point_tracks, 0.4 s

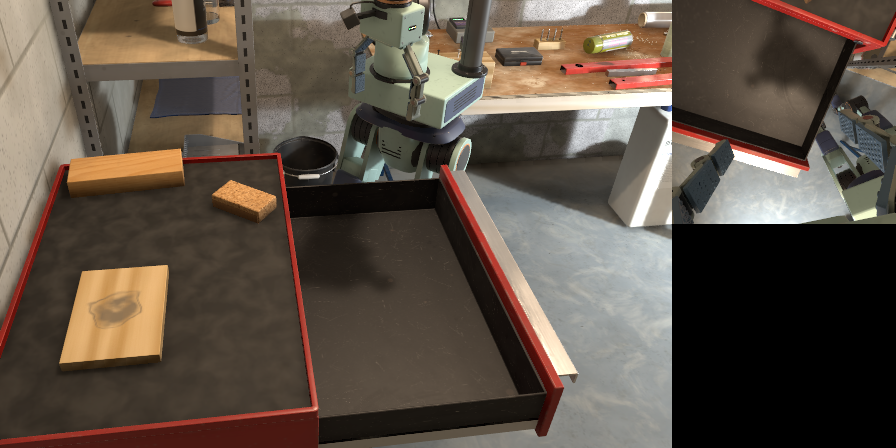R 89 -223 1181, -3 80 60, -68 -46 57, 127. Camera 882, 3 -80 -60
0: (388.8, 37.2, 1.108)
1: (413.5, 115.6, 1.139)
2: (355.6, 87.1, 1.223)

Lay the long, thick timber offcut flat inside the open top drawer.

0: (331.5, 43.3, 1.124)
1: (352.2, 122.3, 1.150)
2: (307.1, 90.6, 1.243)
